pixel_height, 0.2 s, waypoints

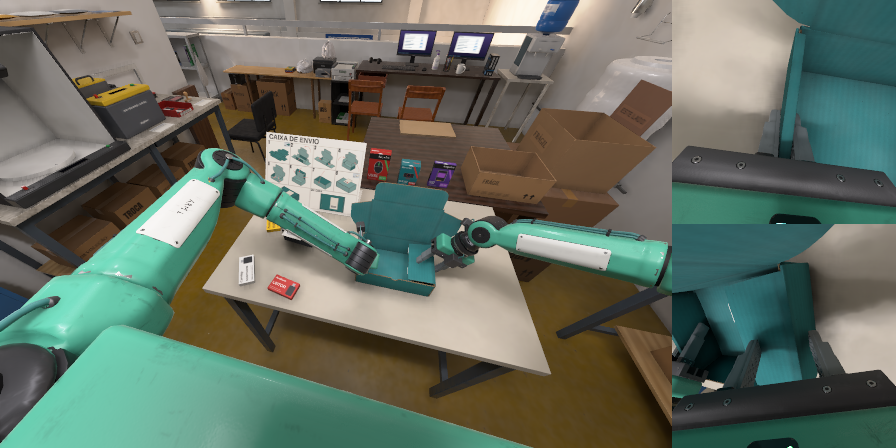R 295 608 399, -39 91 14, 88 42 -22, 57. L 84 652 452, 11 82 56, 97 3 -24, 10. Base. Camera 680, 0 73 69, 100 0 0

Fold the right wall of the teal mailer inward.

R427263066505503492496 L359258023502500500499 B500500500
